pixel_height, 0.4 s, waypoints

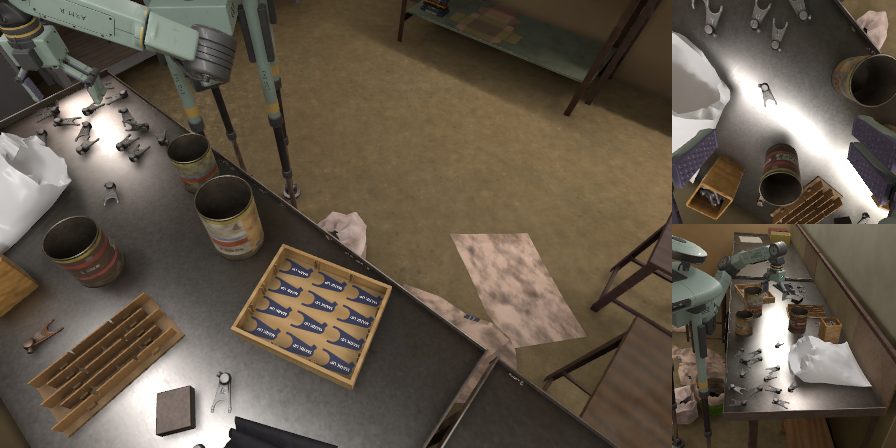R -576 535 701, 0 100 0, 100 0 2, 120. Base. Camera 840, -1 82 57, 100 1 0

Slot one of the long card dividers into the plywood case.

R070097306500500500500 B514491503
